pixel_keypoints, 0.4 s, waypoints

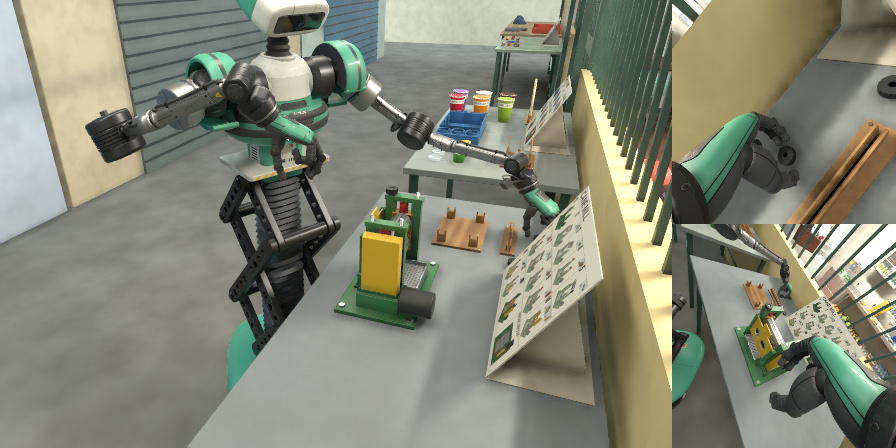R -83 -107 1058, 0 89 45, 95 -14 28, 42, tips 15 18 124, 24 76 126, 6 76 125, -10 41 66, -21 39 59. L 588 35 1467, 1 89 45, -75 -29 59, 46, tips 15 -16 124, 24 -77 125, 6 -78 125, -10 -40 67, -21 -39 60. Base. Camera 706, -1 -90 -44

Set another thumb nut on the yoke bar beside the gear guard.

R458338500446425501473420499t500500500i500500500r500500499l500500500 L707461499691512498709522502t500495500i500505500m500505500r500500500l500500499 B500500499
